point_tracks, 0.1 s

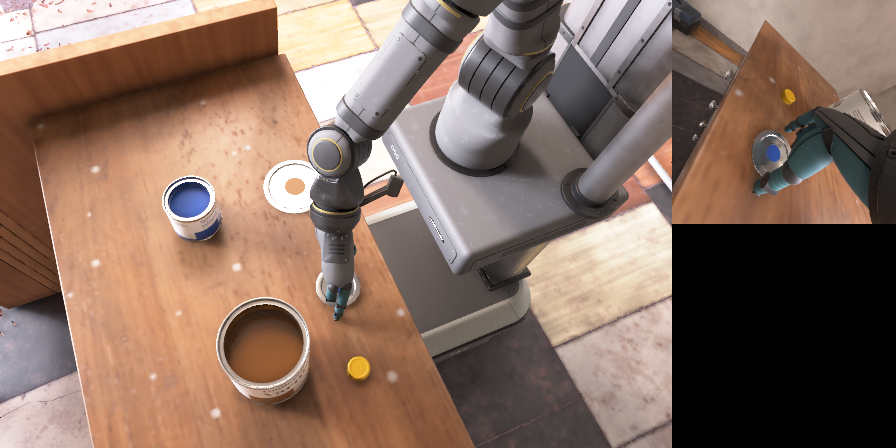R 4 87 765, -5 44 89, -5 89 -45, 54, tips 13 -6 104, 13 85 105, 5 37 63. Camera 735, 5 -45 -89
0: (342.4, 250.2, 0.658)
1: (338.7, 259.8, 0.782)
2: (336.3, 308.4, 0.749)
3: (0.013, -0.006, 0.104)
4: (0.013, 0.085, 0.105)
5: (0.005, 0.037, 0.063)

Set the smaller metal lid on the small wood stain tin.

0: (341.9, 251.4, 0.662)
1: (338.4, 260.9, 0.786)
2: (336.0, 309.2, 0.753)
3: (0.012, -0.005, 0.104)
5: (0.005, 0.036, 0.063)
